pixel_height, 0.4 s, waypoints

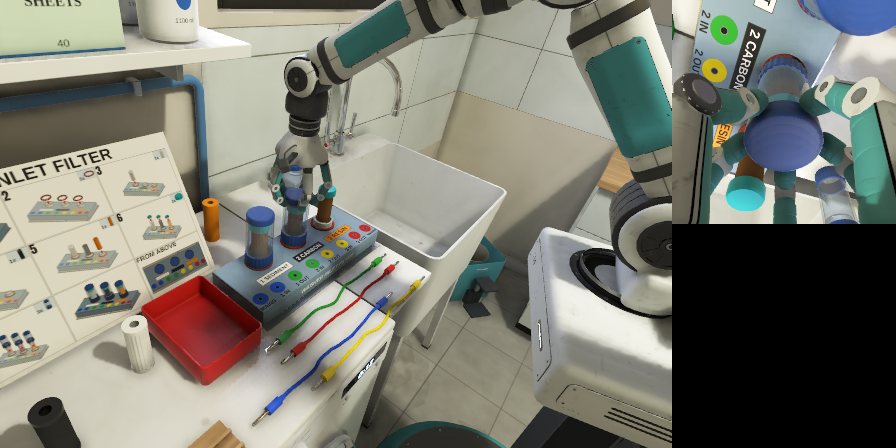R -21 437 715, 0 100 0, -35 0 94, 48, tips 0 -32 145, 30 -9 145, 19 25 145, -18 27 146, -30 -11 146. Base. Camera 599, 8 57 82, 99 -14 0

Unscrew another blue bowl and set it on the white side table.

R297195164500400500485t500530483i461513472m475468473r523465473l539515473 B500500500
